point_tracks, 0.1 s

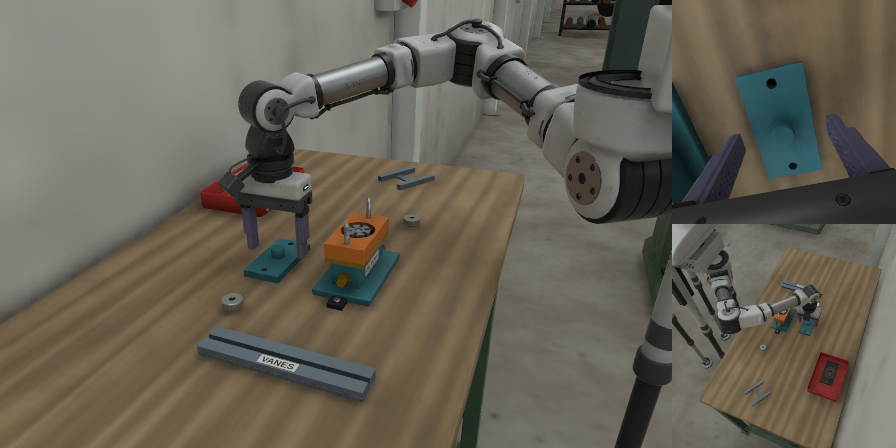R -94 34 866, 2 90 43, -92 -15 35, 78. Base. Camera 1316, -2 -90 -43
0: (270.8, 173.6, 0.814)
1: (303.7, 249.0, 0.848)
2: (249.7, 239.0, 0.883)
base: (0.000, 0.000, 0.000)

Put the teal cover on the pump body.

0: (271.7, 182.6, 0.820)
1: (304.1, 257.2, 0.854)
2: (250.6, 246.8, 0.889)
base: (0.000, 0.000, 0.001)
